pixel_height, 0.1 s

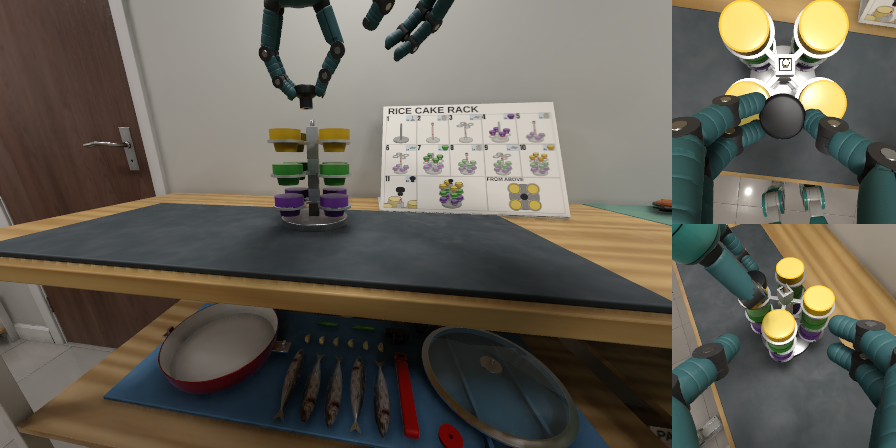R 69 -153 357, -64 64 42, 55 -1 84, 65, tips 0 -42 145, 12 40 147, -12 41 147. L -46 -96 384, 3 93 36, 100 0 -7, 25, tips 0 21 145, 12 -21 147, -12 -20 147. Camera 142, 0 30 95, 100 0 0

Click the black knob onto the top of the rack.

R388030295500500500501t500499500i500500500m500500500 L305085238500500500485t500488496i500511496m500510496
